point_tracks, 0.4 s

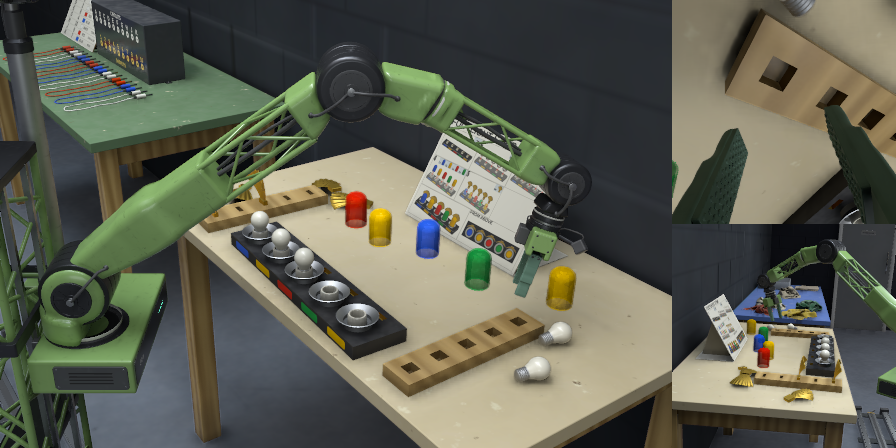R 375 131 1677, -28 91 31, -15 28 -95, 58. Base. Camera 959, 0 -90 -44
0: (539.6, 234.0, 1.639)
1: (517.3, 280.4, 1.714)
2: (519.5, 293.8, 1.640)
base: (0.000, 0.000, 0.000)

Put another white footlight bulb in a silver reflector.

0: (589.1, 250.3, 1.621)
1: (553.6, 293.6, 1.690)
2: (573.9, 312.2, 1.622)
